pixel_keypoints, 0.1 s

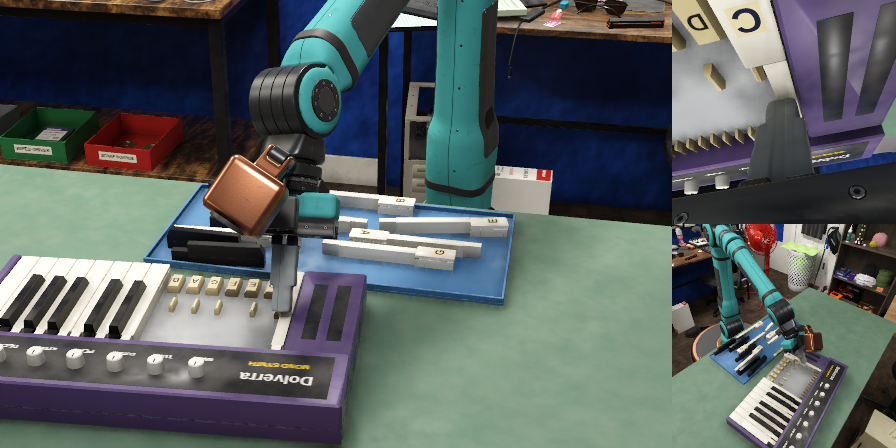R -60 86 1099, -6 100 -8, 99 5 -11, 0. Camera 660, -1 -88 -48

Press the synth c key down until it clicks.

R454461501438619503456621503
